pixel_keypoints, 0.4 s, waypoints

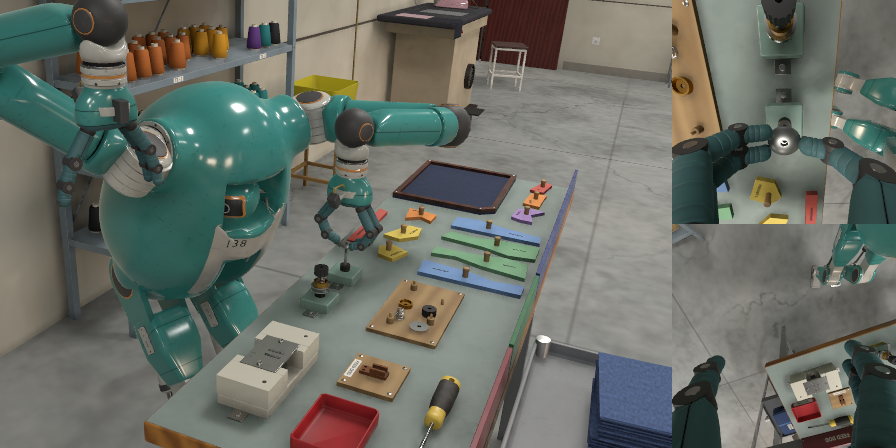R -329 -58 1040, -6 92 39, 65 -26 71, 126, tips 0 -75 146, 12 74 147, -12 74 147. L 20 42 1380, -6 92 38, -88 -22 42, 25, tips 0 23 130, 12 -19 131, -12 -20 131. Base. Camera 1495, 6 -92 -39

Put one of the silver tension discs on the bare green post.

R271319500 L514444502503528500516534504t500494497i500505498m500505498 B500500500
